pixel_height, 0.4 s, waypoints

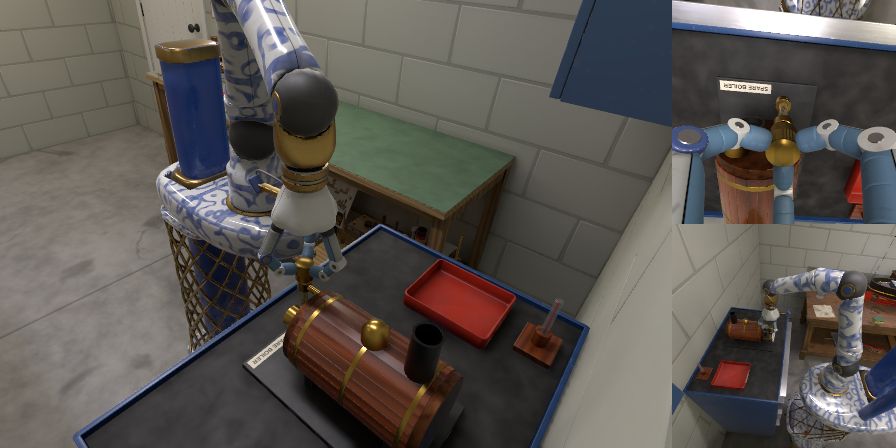R -28 397 453, 0 100 0, 91 0 41, 22, tips 0 -20 132, 16 10 132, -16 9 132. Base. Camera 540, 3 57 82, 100 -5 0

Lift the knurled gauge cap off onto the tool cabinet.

R303267145500397500485t500507496i488493492m512494492 B500500500
